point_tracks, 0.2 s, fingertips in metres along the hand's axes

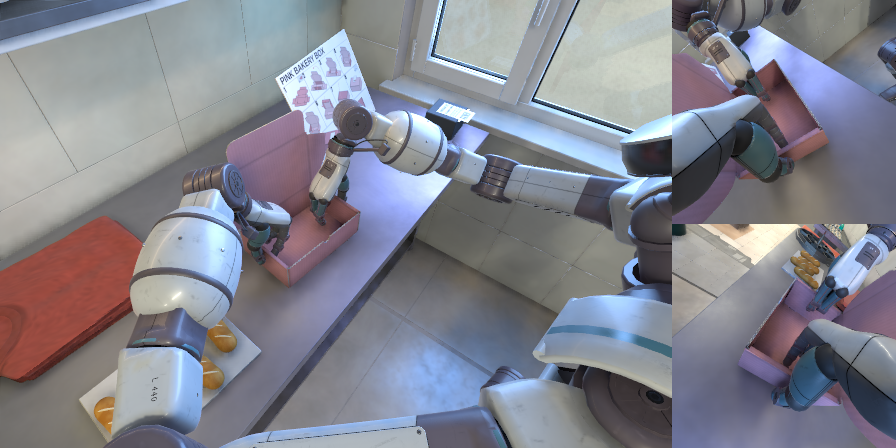R -13 -32 998, 5 59 80, -66 62 -42, 27, tips 22 26 153, 22 93 155, 8 54 93. L -156 68 865, -15 75 64, -66 41 -64, 7, tips 22 -37 153, 24 -74 154, 9 -54 89. Camera 738, 4 -68 -73
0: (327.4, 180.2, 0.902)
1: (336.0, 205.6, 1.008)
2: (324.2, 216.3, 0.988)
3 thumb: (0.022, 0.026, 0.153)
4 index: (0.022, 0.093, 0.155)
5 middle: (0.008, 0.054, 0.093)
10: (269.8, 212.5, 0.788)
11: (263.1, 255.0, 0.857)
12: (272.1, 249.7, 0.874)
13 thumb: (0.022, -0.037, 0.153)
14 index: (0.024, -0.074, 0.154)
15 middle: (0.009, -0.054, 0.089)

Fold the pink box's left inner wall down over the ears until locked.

0: (325.8, 185.6, 0.911)
1: (336.7, 208.3, 1.020)
2: (322.6, 221.5, 0.998)
3 thumb: (0.022, 0.025, 0.153)
4 index: (0.020, 0.111, 0.155)
5 middle: (0.008, 0.055, 0.094)
10: (274.0, 212.2, 0.805)
11: (263.2, 255.7, 0.864)
12: (269.7, 252.6, 0.878)
13 thumb: (0.023, -0.044, 0.152)
14 index: (0.025, -0.068, 0.153)
15 middle: (0.009, -0.054, 0.087)
